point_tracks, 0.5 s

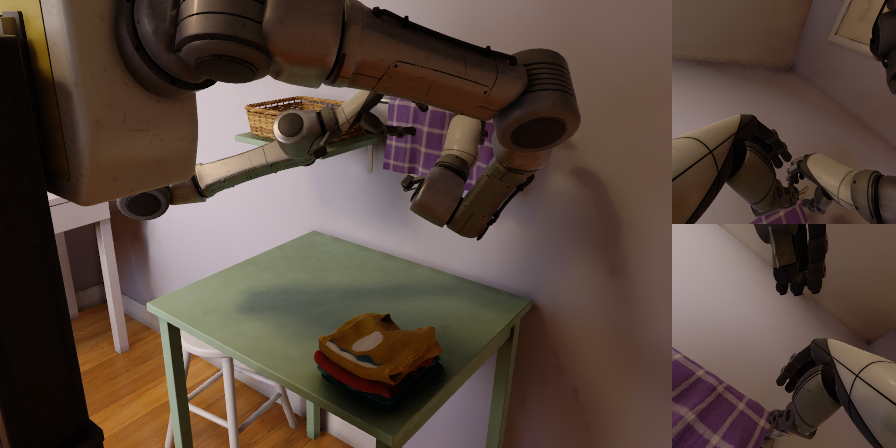R 296 -205 1142, 64 -28 72, 1 -93 -36, 33, tips 15 26 134, 25 76 135, 7 75 135, -12 76 131. L 150 -202 1085, 93 29 21, -35 85 38, 34, tips 15 -26 134, 25 -76 135, 7 -76 135, -11 -76 131. Base. Camera 662, 0 -93 -36
0: (453.3, 130.8, 1.055)
1: (480.9, 134.3, 1.151)
2: (483.5, 108.1, 1.132)
3: (0.015, 0.026, 0.134)
4: (0.025, 0.076, 0.135)
5: (0.007, 0.075, 0.135)
6: (-0.012, 0.076, 0.131)
10: (355.4, 96.3, 1.059)
11: (408.0, 130.1, 1.095)
12: (419.3, 104.1, 1.074)
13: (0.015, -0.026, 0.134)
14: (0.025, -0.076, 0.135)
15: (0.007, -0.076, 0.135)
16: (-0.011, -0.076, 0.131)
base: (0.000, 0.000, 0.000)

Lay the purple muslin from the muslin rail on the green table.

0: (453.4, 130.8, 1.055)
1: (481.0, 134.2, 1.151)
2: (483.6, 108.1, 1.132)
3: (0.014, 0.026, 0.134)
10: (362.6, 93.8, 1.071)
11: (418.1, 116.8, 1.111)
12: (423.5, 89.0, 1.097)
13: (0.014, -0.026, 0.134)
15: (0.007, -0.075, 0.135)
